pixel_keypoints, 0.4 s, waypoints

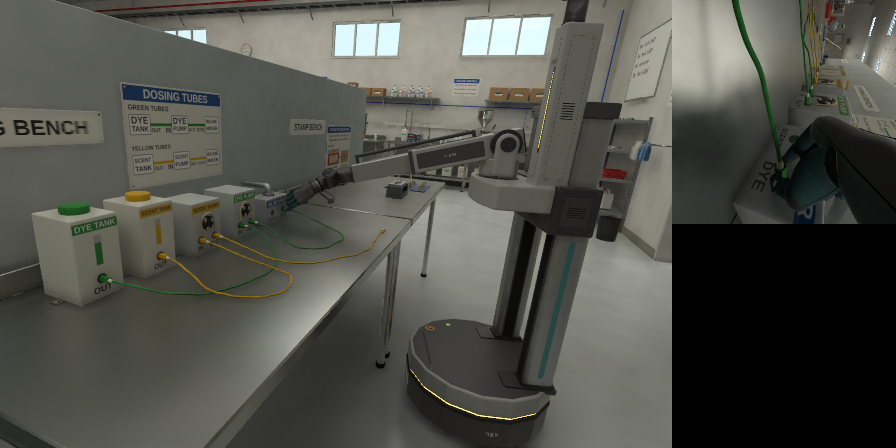R -208 -67 1615, -76 48 44, -37 24 -90, 0, tips 16 39 122, 16 63 122, 7 32 70, -8 29 63, -17 31 56. Base. Camera 443, 6 -96 -27

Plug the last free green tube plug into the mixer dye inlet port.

R470454503451475501449476501t503529484i506468487m500500500r500500498l501500501 B500500500
